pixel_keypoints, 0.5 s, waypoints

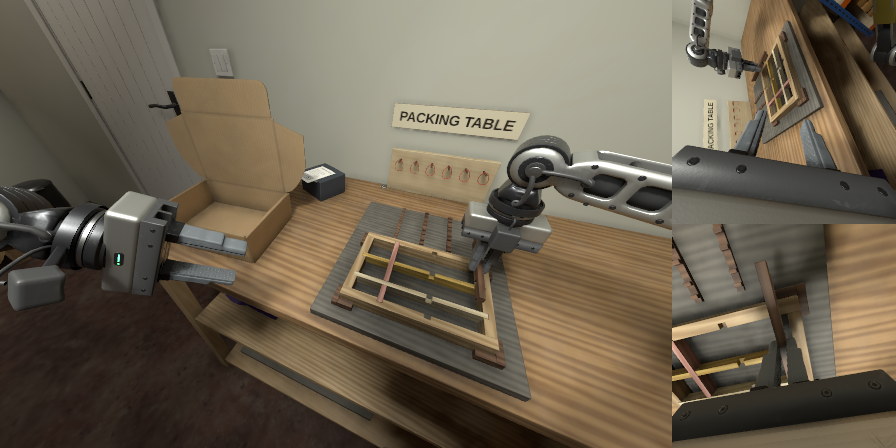R 280 80 437, 0 79 61, 91 25 -32, 9. L -141 52 300, 85 27 45, -47 77 42, 45. Base. Camera 412, 0 -79 -61

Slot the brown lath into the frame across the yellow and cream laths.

R620500482594570482605575488 L279524500 B500500500
